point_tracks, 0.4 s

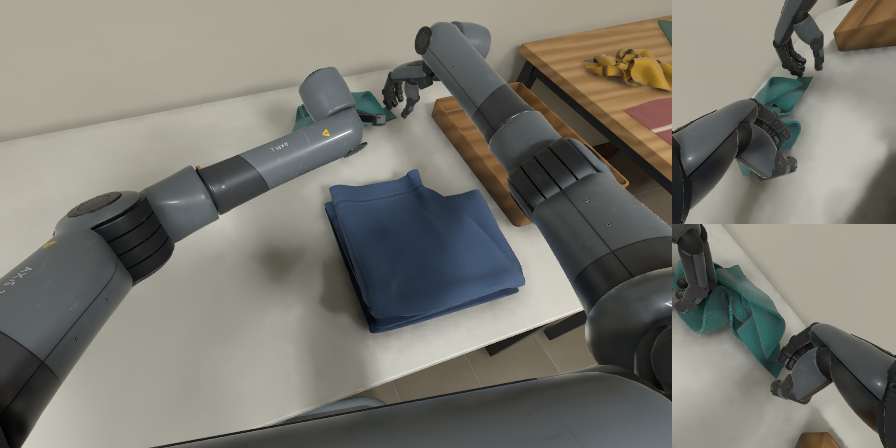R 153 -286 806, -2 53 84, -64 -66 40, 27, tips 17 25 124, 25 68 125, 6 69 125, -15 69 121. L 18 -182 738, 2 54 84, -12 84 -54, 27, tips 17 -25 123, 25 -68 124, 6 -69 124, -15 -69 121. Base. Head -9 56. Camera 1350, 0 -56 -83
0: (407.8, 60.0, 0.704)
1: (404.3, 111.6, 0.796)
2: (390.7, 101.7, 0.815)
3: (0.017, 0.025, 0.124)
4: (0.025, 0.068, 0.125)
5: (0.006, 0.069, 0.125)
6: (-0.015, 0.069, 0.121)
10: (343.1, 95.6, 0.637)
11: (341.7, 149.4, 0.725)
12: (344.0, 134.7, 0.750)
13: (0.017, -0.025, 0.123)
14: (0.025, -0.068, 0.124)
15: (0.006, -0.069, 0.124)
16: (-0.015, -0.069, 0.121)
base: (0.000, 0.000, 0.000)
head: (-0.157, 0.979)

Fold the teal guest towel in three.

0: (407.5, 61.7, 0.707)
1: (404.1, 112.9, 0.799)
2: (390.5, 103.0, 0.818)
3: (0.017, 0.026, 0.123)
4: (0.026, 0.069, 0.125)
5: (0.006, 0.068, 0.124)
10: (342.9, 96.9, 0.640)
11: (341.6, 150.3, 0.728)
12: (343.9, 135.6, 0.753)
head: (-0.156, 0.977)
